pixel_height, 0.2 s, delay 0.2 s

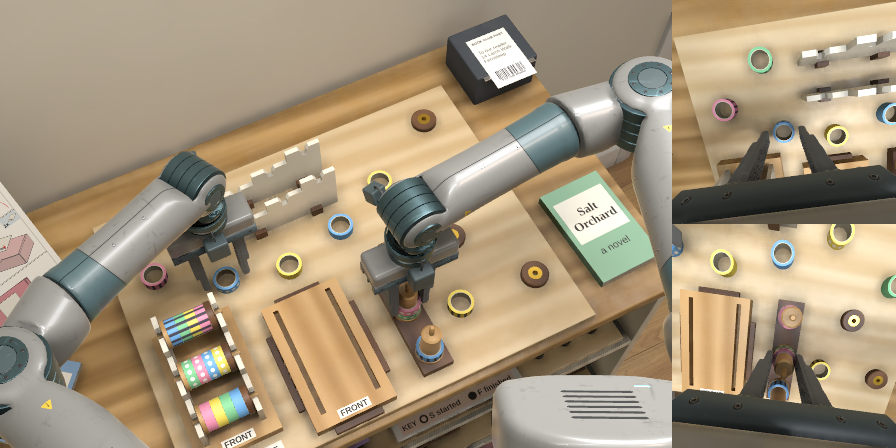R 47 1215 557, 0 100 0, 91 0 42, 40. L -236 1230 617, 0 100 0, 90 0 43, 54. Base. Camera 1279, -4 87 49, 100 5 0

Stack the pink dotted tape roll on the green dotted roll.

R406296072500500500514 L225277030 B500500500
